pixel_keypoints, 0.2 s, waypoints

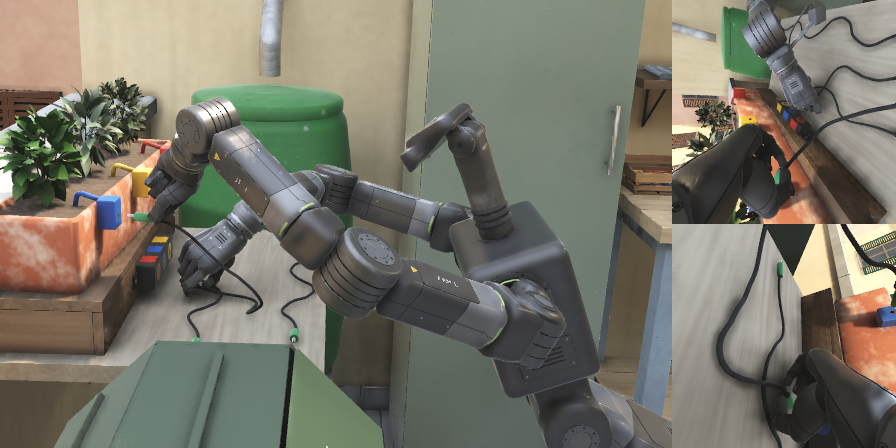R -253 123 1574, -46 72 52, -55 23 -80, 7, tips 17 31 106, 18 63 108, 6 44 74, -10 40 66, -21 39 59. L -290 -3 1371, -65 74 16, -6 16 -99, 0, tips 18 -37 107, 19 -52 108, 6 -45 62, -10 -44 56, -22 -42 51. Base. Camera 600, 4 -95 -30

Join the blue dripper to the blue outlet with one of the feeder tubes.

R385525500366595498357600501t500501500i500495500m500500500r500501500l500500500 L365411499315496499319493499t502483490i503515489m500501501r500500500l500500500 B501500500
